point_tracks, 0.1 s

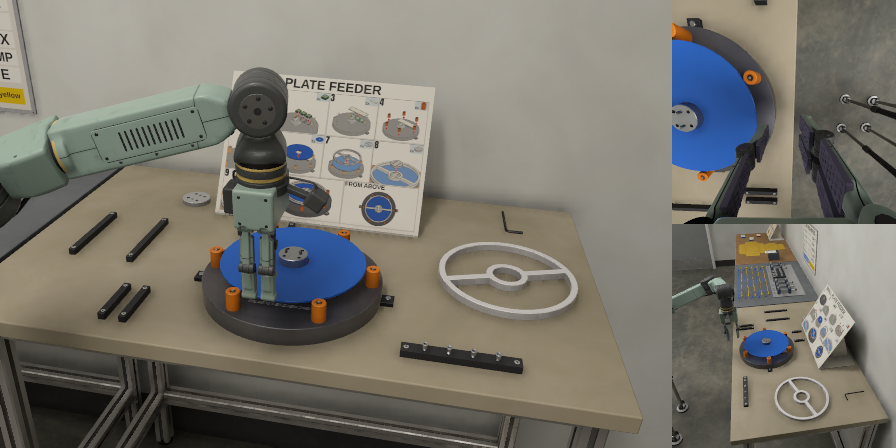R -98 72 866, -3 88 48, -18 47 -87, 38. Base. Camera 589, 4 -89 -45
0: (261.1, 196.7, 0.808)
1: (269.0, 264.6, 0.891)
2: (257.3, 287.6, 0.840)
base: (0.000, 0.000, 0.000)

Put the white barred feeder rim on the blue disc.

0: (262.5, 195.0, 0.811)
1: (269.0, 264.7, 0.891)
2: (257.2, 286.5, 0.839)
